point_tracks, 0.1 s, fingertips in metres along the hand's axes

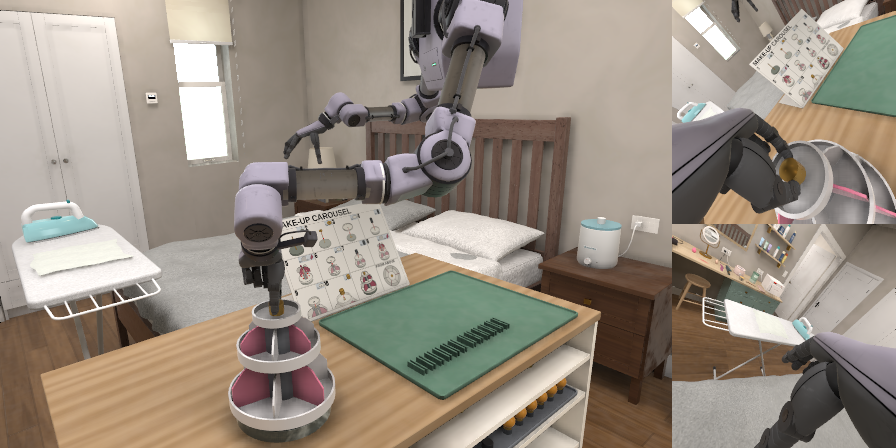R -114 -230 1609, -15 96 25, -99 -17 3, 96, tips 15 -12 123, 26 105 124, 5 106 125, -16 106 122, -40 102 103. L -116 147 868, 3 96 27, 17 26 -95, 15, tips 15 -26 124, 22 -66 126, 5 -45 63, -12 -42 56, -28 -40 51. Base. Camera 603, -4 -96 -26
0: (307.0, 122.4, 1.579)
1: (318.6, 159.8, 1.607)
2: (285.9, 154.5, 1.611)
3 thumb: (0.015, -0.012, 0.123)
4 index: (0.026, 0.105, 0.124)
5 middle: (0.005, 0.106, 0.125)
6 ring: (-0.016, 0.106, 0.122)
7 little: (-0.040, 0.102, 0.103)
10: (268.7, 240.3, 0.836)
11: (273.6, 305.0, 0.851)
12: (272.9, 297.2, 0.884)
13 thumb: (0.015, -0.026, 0.124)
14 index: (0.022, -0.066, 0.126)
15 middle: (0.005, -0.045, 0.063)
16 ring: (-0.012, -0.042, 0.056)
17 little: (-0.028, -0.040, 0.051)
base: (0.000, 0.000, 0.000)

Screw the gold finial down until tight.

0: (306.9, 122.5, 1.579)
1: (318.5, 159.8, 1.607)
2: (285.9, 154.5, 1.610)
10: (268.7, 240.4, 0.836)
11: (274.2, 305.1, 0.851)
12: (272.5, 297.2, 0.885)
